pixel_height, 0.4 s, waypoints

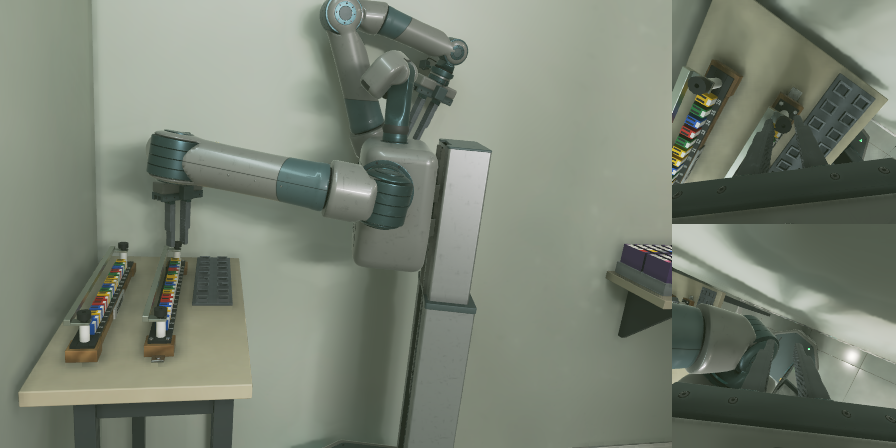R 239 129 1645, -32 94 8, 86 26 43, 30. L -393 452 1424, 0 100 -1, 60 1 80, 32. Base. Camera 545, 2 25 97, 100 -9 0

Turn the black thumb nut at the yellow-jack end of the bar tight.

R411133416501499500500 L176240093500374501500 B500500500
